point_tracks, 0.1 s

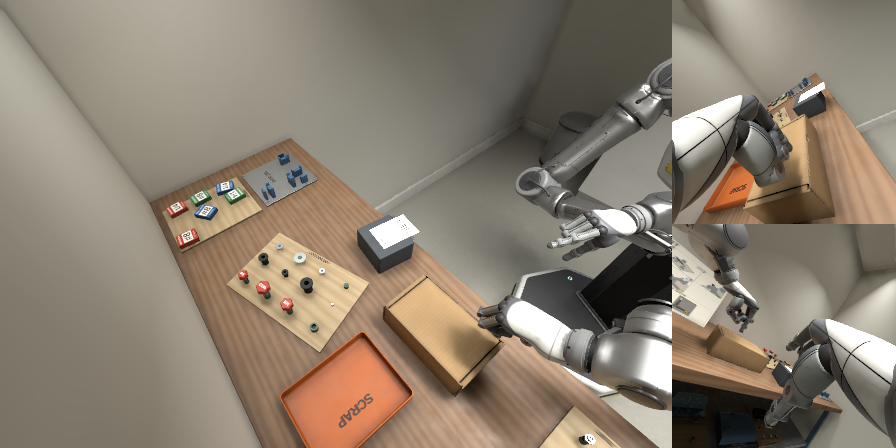R 521 64 718, -66 58 49, -74 -35 -58, 72, tips 9 -10 133, 16 109 135, 7 47 81, -11 44 71. L 308 199 628, -24 39 89, 71 70 -11, 0, tips 23 -48 86, 19 -52 134, 7 -47 81, -11 -44 72. Base. Camera 748, -8 -65 -75
0: (618.4, 220.3, 0.660)
1: (567.3, 256.3, 0.745)
2: (554.6, 244.4, 0.692)
3: (0.009, -0.010, 0.133)
4: (0.016, 0.109, 0.135)
5: (0.007, 0.047, 0.081)
6: (-0.011, 0.044, 0.071)
10: (536.8, 313.4, 0.522)
11: (491.9, 325.3, 0.627)
12: (484.3, 318.0, 0.629)
13: (0.023, -0.048, 0.086)
14: (0.019, -0.052, 0.134)
15: (0.007, -0.047, 0.081)
16: (-0.011, -0.044, 0.072)
base: (0.000, 0.000, 0.000)

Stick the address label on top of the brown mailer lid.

0: (614.5, 218.7, 0.664)
1: (563.9, 254.8, 0.747)
2: (551.7, 243.0, 0.695)
3: (0.010, -0.008, 0.133)
4: (0.016, 0.110, 0.135)
5: (0.006, 0.047, 0.080)
6: (-0.011, 0.044, 0.070)
10: (537.1, 313.5, 0.521)
11: (492.1, 325.3, 0.627)
12: (484.5, 318.1, 0.629)
13: (0.023, -0.048, 0.087)
14: (0.018, -0.052, 0.135)
15: (0.006, -0.047, 0.080)
